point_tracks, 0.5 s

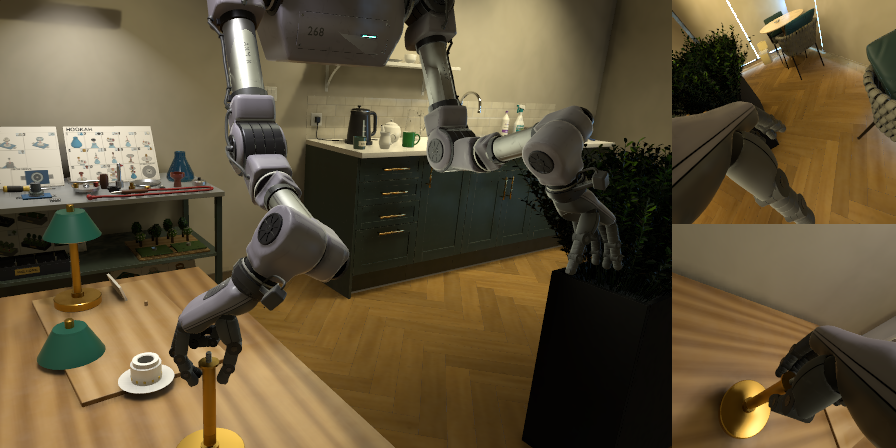R -175 206 706, -5 96 28, -100 -4 -3, 22, tips 15 28 125, 22 66 126, 5 65 125, -11 40 65, -27 38 59. L 447 71 896, -1 100 9, -86 4 -51, 96, tips 15 12 123, 26 -105 124, 5 -106 125, -16 -106 122, -40 -102 103. Base. Camera 1303, 5 -96 -27
0: (205.7, 292.4, 0.673)
1: (223.0, 373.5, 0.707)
2: (191.8, 372.4, 0.706)
3: (0.015, 0.028, 0.125)
4: (0.022, 0.066, 0.126)
5: (0.005, 0.065, 0.125)
6: (-0.011, 0.040, 0.065)
7: (-0.027, 0.038, 0.059)
10: (595.2, 194.9, 0.885)
11: (570.9, 266.7, 0.866)
12: (610.9, 261.3, 0.926)
13: (0.015, 0.012, 0.123)
14: (0.026, -0.105, 0.124)
15: (0.005, -0.106, 0.125)
16: (-0.016, -0.106, 0.122)
17: (-0.040, -0.102, 0.103)
base: (0.000, 0.000, 0.000)

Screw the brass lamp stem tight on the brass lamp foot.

0: (207.3, 292.1, 0.675)
1: (219.6, 366.1, 0.725)
2: (197.3, 380.0, 0.690)
4: (0.023, 0.066, 0.126)
6: (-0.011, 0.040, 0.066)
7: (-0.027, 0.038, 0.060)
10: (595.0, 195.0, 0.885)
11: (570.8, 266.8, 0.866)
12: (610.8, 261.3, 0.925)
